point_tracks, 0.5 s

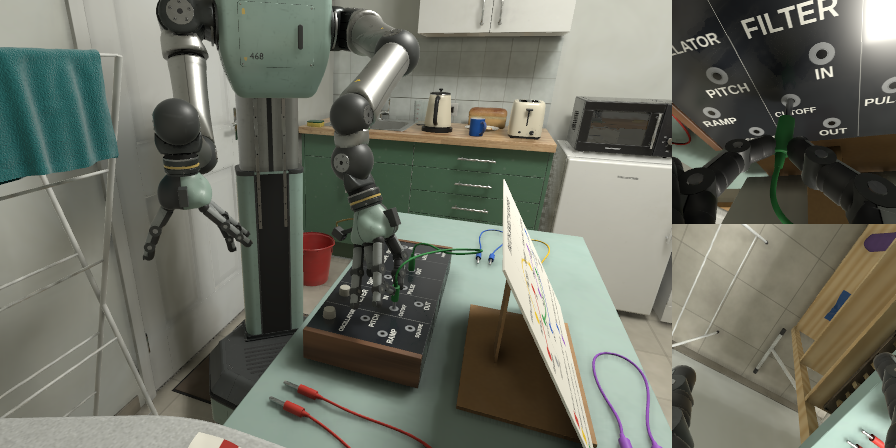R -273 45 775, -2 93 36, 96 -9 27, 126, tips 0 -76 145, 23 103 129, 0 74 147, -23 103 129. L 105 108 740, 32 95 2, 66 -24 72, 6, tips 0 11 143, 23 -88 141, 0 -13 146, -23 -84 143. Base. Camera 1281, 1 -93 -36
0: (183.4, 185.8, 0.732)
1: (148.8, 251.1, 0.755)
2: (230.4, 243.3, 0.795)
3: (0.000, -0.076, 0.145)
4: (0.023, 0.103, 0.129)
5: (0.000, 0.074, 0.147)
6: (-0.023, 0.103, 0.129)
10: (371.6, 219.9, 0.737)
11: (397.0, 280.5, 0.749)
12: (389.0, 285.4, 0.730)
13: (0.000, 0.011, 0.143)
14: (0.023, -0.088, 0.141)
15: (0.000, -0.013, 0.146)
16: (-0.023, -0.084, 0.143)
base: (0.000, 0.000, 0.000)

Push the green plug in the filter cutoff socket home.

0: (183.4, 187.0, 0.730)
1: (148.7, 252.3, 0.754)
2: (230.5, 244.4, 0.794)
3: (0.000, -0.075, 0.145)
4: (0.023, 0.102, 0.130)
6: (-0.023, 0.102, 0.130)
10: (370.6, 233.3, 0.748)
11: (394.1, 293.4, 0.759)
12: (388.0, 297.5, 0.745)
13: (0.000, -0.017, 0.126)
14: (0.023, -0.089, 0.140)
15: (0.000, 0.030, 0.116)
16: (-0.023, -0.088, 0.140)
